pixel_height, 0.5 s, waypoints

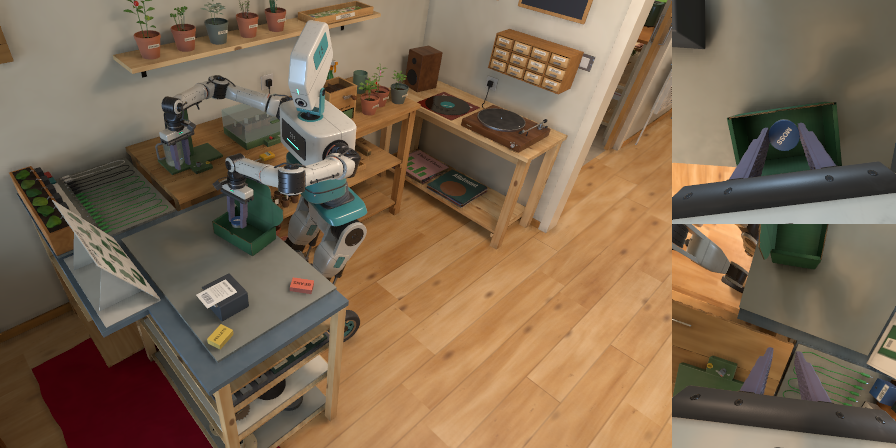R -583 1083 1677, 0 100 0, -59 0 -80, 40. L -333 1197 1457, -5 100 -7, -81 0 59, 52. Base. Camera 1307, 3 63 77, 100 -5 0

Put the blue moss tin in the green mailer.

R182163225500500500500 L237225089500500500490 B500500500
